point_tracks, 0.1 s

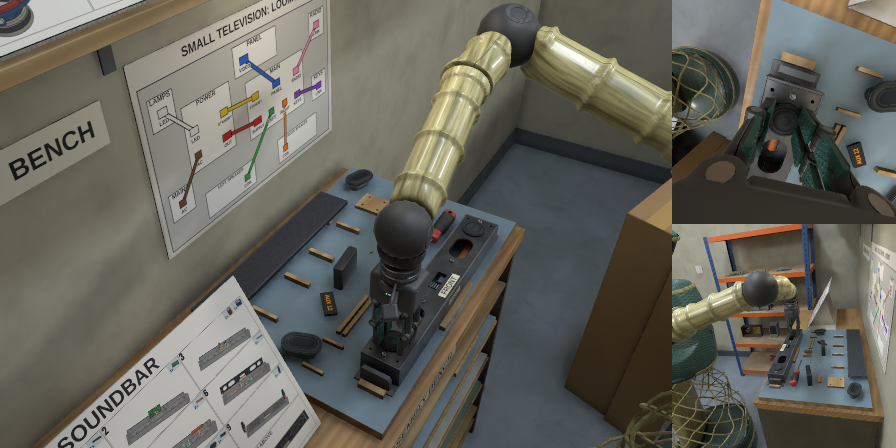R 100 188 1053, 0 78 63, -85 -33 42, 33. Base. Camera 897, -1 -78 -62
0: (397.8, 282.3, 0.977)
1: (407.3, 338.9, 1.041)
2: (379.9, 326.3, 1.064)
base: (0.000, 0.000, 0.000)

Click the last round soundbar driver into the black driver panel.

0: (397.0, 283.0, 0.979)
1: (407.1, 339.5, 1.043)
2: (379.9, 327.2, 1.065)
